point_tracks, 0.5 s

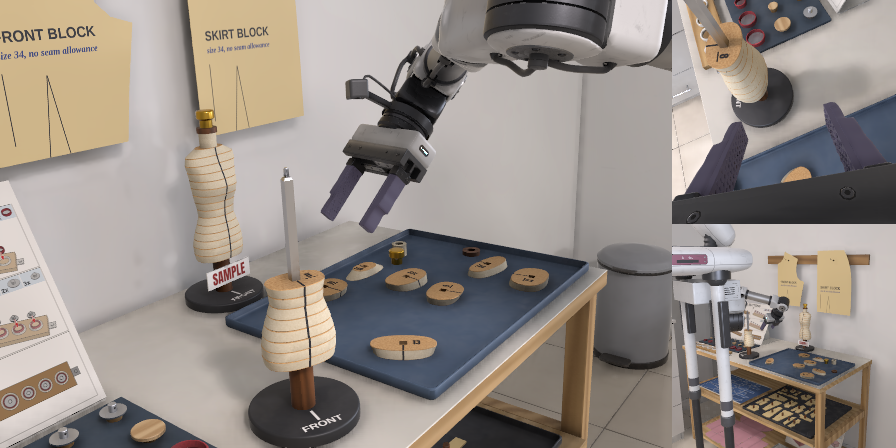R 18 -11 863, -51 83 -20, -61 -20 76, 67. Base. Camera 1213, -5 -95 -30
0: (396.9, 136.2, 0.887)
1: (372.0, 220.7, 0.830)
2: (328.1, 207.6, 0.896)
base: (0.000, 0.000, 0.000)

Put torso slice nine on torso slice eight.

0: (422.7, 151.4, 1.002)
1: (415.3, 227.6, 0.939)
2: (364.2, 217.4, 0.997)
